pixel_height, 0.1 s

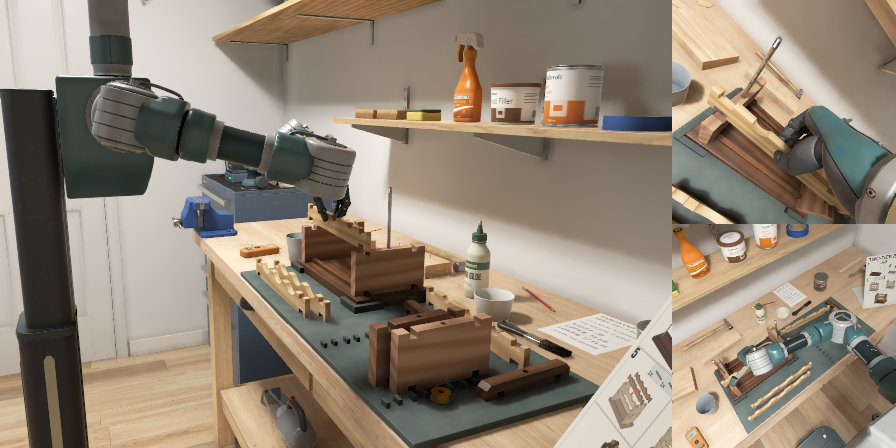R -14 266 1366, 3 100 -1, 85 -2 52, 7, tips 15 36 124, 21 58 125, 4 57 125, -12 55 122, -28 55 110. Base. Camera 448, 0 21 98, 100 -1 0

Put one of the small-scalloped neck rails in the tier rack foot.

R329217176500498499493t498514495i499492497m500496498r500497498l500500500 B500500500
